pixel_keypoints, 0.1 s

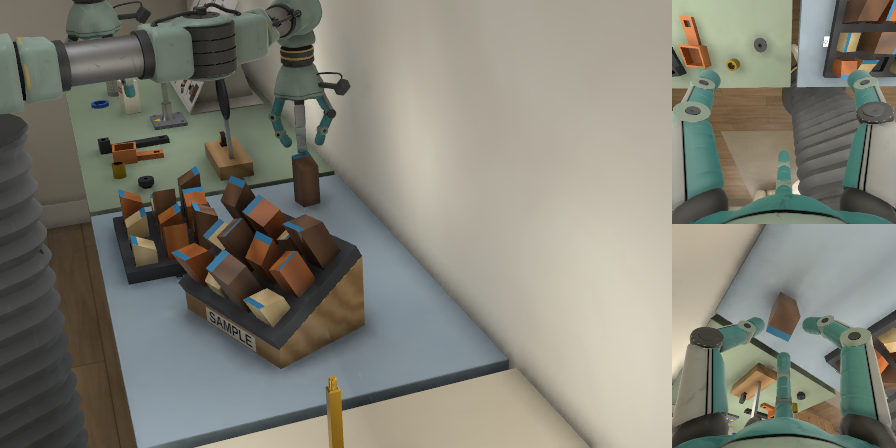R -61 -151 1629, 4 90 43, -86 25 -44, 50, tips 0 -33 146, 29 16 146, -29 16 146. L -428 -259 1620, 4 90 43, 74 26 -62, 142, tips 0 82 147, 71 -41 147, -71 -41 147. Base. Camera 681, -5 -90 -43

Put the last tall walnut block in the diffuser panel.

R463303507484389507449403505t500500500i500499500m500500500 L257191500 B500500500
